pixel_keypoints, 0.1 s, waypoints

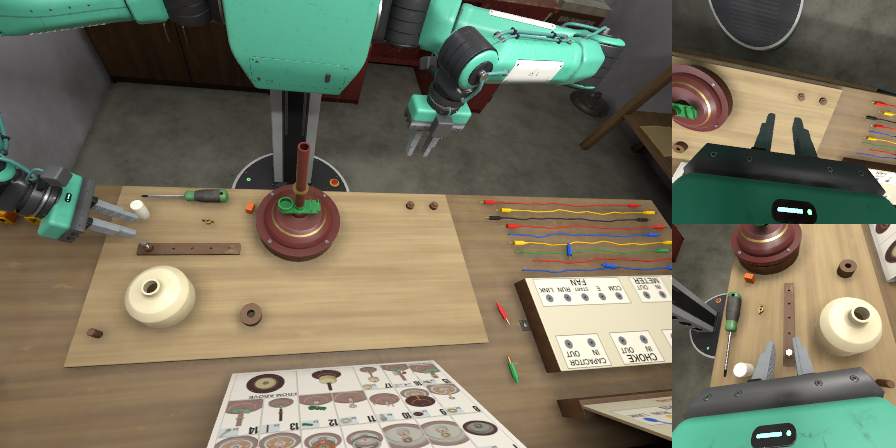R -408 2 603, 54 33 77, 22 83 -51, 26. L 180 -165 676, -16 50 85, 98 1 18, 26. Base. Camera 694, 15 -49 -86

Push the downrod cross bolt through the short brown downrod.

R211477534289497521284527522 L605320501590388501570387501 B500500500
